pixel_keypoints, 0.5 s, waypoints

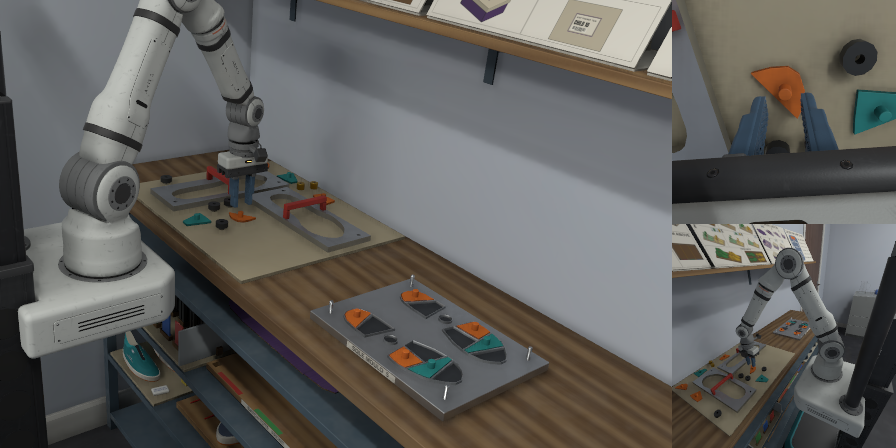R -226 -57 1807, -9 91 41, -79 19 -58, 28. Base. Camera 763, 9 -91 -41

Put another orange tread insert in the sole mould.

R406410506413477506395482506 B500500500
